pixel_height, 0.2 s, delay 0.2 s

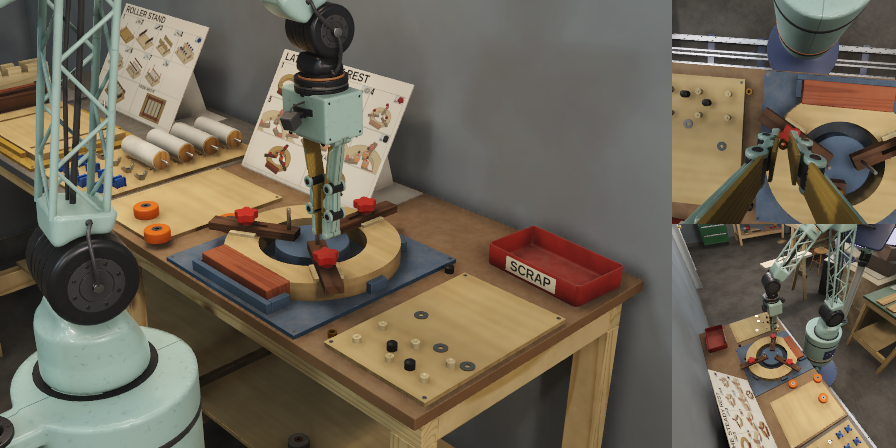R -21 683 1446, 2 100 -3, -63 4 78, 14. Camera 827, 0 43 90, 100 1 0

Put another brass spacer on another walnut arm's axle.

R314199148504500502493
